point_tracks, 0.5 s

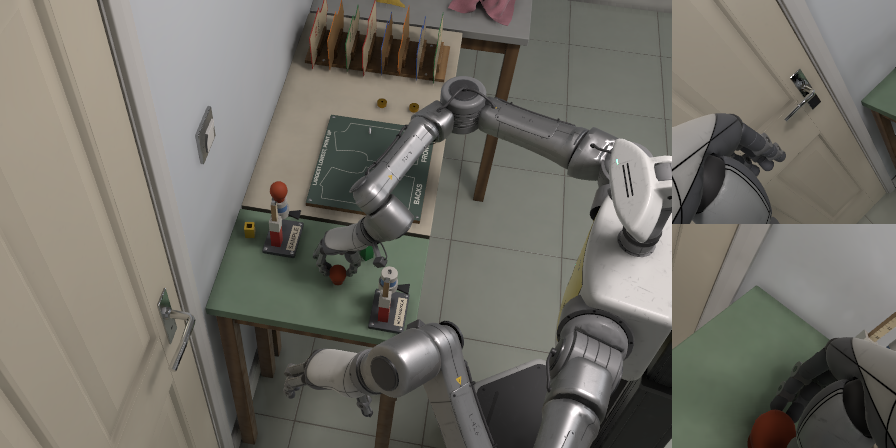R 4 106 1864, -1 61 79, -98 -18 12, 34, tips 14 24 134, 26 75 136, 7 75 136, -11 44 71. L -4 271 1298, -1 61 79, 92 31 -23, 104, tips 9 10 133, 25 -112 135, 6 -113 135, -11 -113 131. Base. Camera 1566, 1 -61 -79
0: (337.8, 238.0, 1.769)
1: (348.4, 271.3, 1.860)
2: (325.4, 266.8, 1.867)
3: (0.014, 0.024, 0.134)
4: (0.026, 0.075, 0.136)
5: (0.007, 0.075, 0.136)
6: (-0.011, 0.044, 0.071)
10: (332.5, 355.4, 1.204)
11: (368.2, 405.3, 1.284)
12: (297.2, 378.1, 1.313)
13: (0.009, 0.010, 0.133)
14: (0.025, -0.112, 0.135)
15: (0.006, -0.113, 0.135)
16: (-0.011, -0.113, 0.131)
base: (0.000, 0.000, 0.000)

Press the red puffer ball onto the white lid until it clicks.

0: (338.1, 230.2, 1.746)
1: (344.9, 263.5, 1.839)
2: (329.4, 260.5, 1.843)
3: (0.018, 0.061, 0.121)
4: (0.024, 0.055, 0.130)
5: (0.006, 0.058, 0.129)
6: (-0.011, 0.044, 0.067)
10: (332.2, 355.5, 1.204)
11: (367.9, 405.3, 1.284)
12: (296.9, 378.1, 1.313)
